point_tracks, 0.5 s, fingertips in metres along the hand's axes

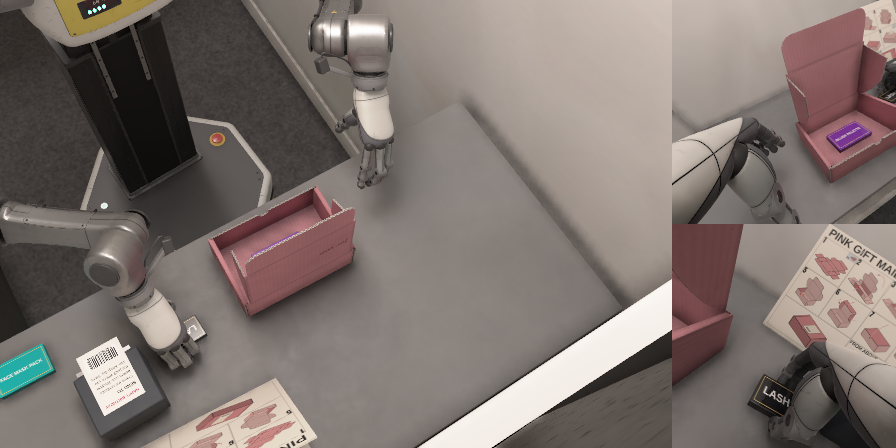R -286 208 1315, 3 35 94, 53 79 -31, 44, tips 14 20 134, 25 80 135, 6 81 135, -11 80 132. L 29 -132 1344, -32 44 84, -45 -85 28, 104, tips 9 10 133, 25 -112 135, 6 -112 136, -12 -113 132. Base. Camera 2170, 5 -39 -92
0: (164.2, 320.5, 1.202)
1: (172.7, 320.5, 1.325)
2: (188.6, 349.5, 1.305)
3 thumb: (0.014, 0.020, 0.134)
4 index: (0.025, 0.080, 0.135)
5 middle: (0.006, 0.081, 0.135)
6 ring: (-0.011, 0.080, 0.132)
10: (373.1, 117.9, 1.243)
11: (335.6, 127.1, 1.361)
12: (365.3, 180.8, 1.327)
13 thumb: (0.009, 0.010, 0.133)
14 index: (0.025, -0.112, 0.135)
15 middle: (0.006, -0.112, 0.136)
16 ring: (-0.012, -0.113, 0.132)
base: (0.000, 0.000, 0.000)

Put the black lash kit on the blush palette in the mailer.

0: (163.2, 319.2, 1.194)
1: (173.9, 323.0, 1.314)
2: (185.7, 344.5, 1.299)
3 thumb: (0.014, 0.029, 0.133)
4 index: (0.025, 0.075, 0.134)
5 middle: (0.006, 0.078, 0.135)
6 ring: (-0.011, 0.078, 0.131)
14 index: (0.025, -0.113, 0.135)
15 middle: (0.006, -0.112, 0.135)
